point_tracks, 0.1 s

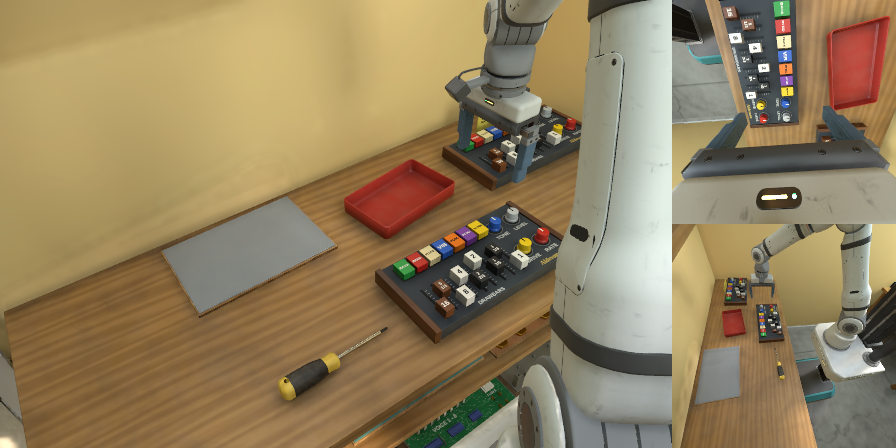R 252 -109 828, 5 75 66, -55 -53 65, 110. Base. Camera 1541, -6 -75 -66
0: (501.7, 87.8, 0.748)
1: (520.7, 174.7, 0.786)
2: (461.3, 138.9, 0.870)
base: (0.000, 0.000, 0.000)

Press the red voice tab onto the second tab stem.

0: (502.9, 87.6, 0.749)
1: (522.1, 174.3, 0.787)
2: (462.6, 138.6, 0.871)
